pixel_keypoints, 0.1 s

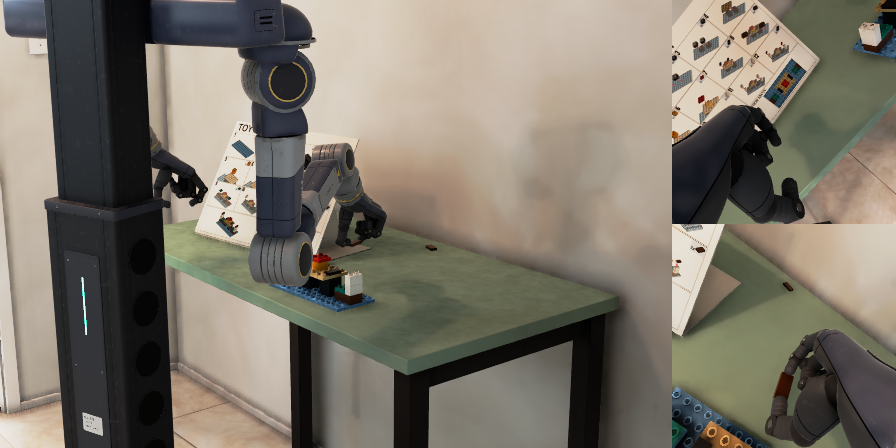R 38 44 2154, -12 93 36, 69 -19 70, 16, tips 17 25 106, 18 67 108, 6 45 66, -10 41 60, -22 41 54. L -343 -34 2300, 1 97 24, -93 10 -35, 25, tips 16 -19 106, 17 -75 108, 6 -43 74, -10 -40 66, -21 -39 60. Base. Camera 1413, -1 -97 -24

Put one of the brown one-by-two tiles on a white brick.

R499448505488531507497527504t500502499i501496499m500500500r500500500l501499501 L342395500333477500355474501t500500501i500500500m500500500r500500500l500500500 B500500500
